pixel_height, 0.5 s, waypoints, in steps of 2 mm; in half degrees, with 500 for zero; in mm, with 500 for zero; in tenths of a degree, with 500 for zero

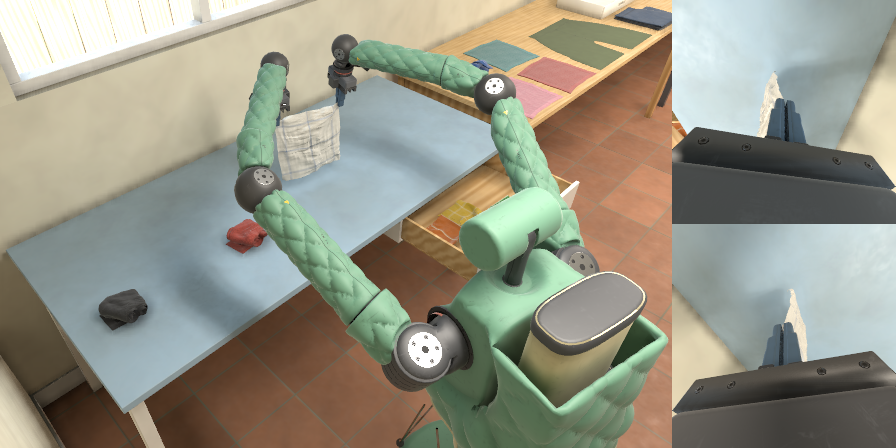R 5 928 1705, -9 99 14, 54 16 -83, 2. L -208 927 1575, -8 99 13, -53 -15 83, 2. Base. Camera 2031, -1 66 75, 100 1 0

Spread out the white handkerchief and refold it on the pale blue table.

R339101551501503502503 L274120552503503502503 B500500500
